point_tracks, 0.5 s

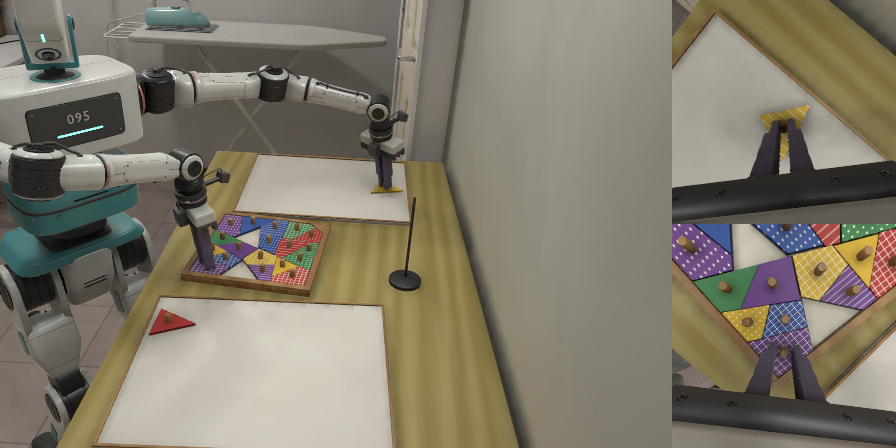R -305 88 1403, 6 83 56, 54 44 -71, 24. L 150 -123 1803, 12 76 63, 71 38 -59, 12. Base. Camera 832, 4 -86 -51
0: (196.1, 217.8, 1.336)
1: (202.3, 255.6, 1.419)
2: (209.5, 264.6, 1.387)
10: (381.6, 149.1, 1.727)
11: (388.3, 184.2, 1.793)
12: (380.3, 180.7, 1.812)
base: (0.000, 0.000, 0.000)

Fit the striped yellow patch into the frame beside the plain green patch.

0: (193.9, 206.1, 1.315)
1: (200.5, 245.1, 1.398)
2: (207.9, 254.0, 1.367)
10: (380.0, 138.8, 1.702)
11: (385.2, 174.0, 1.772)
12: (380.0, 171.8, 1.784)
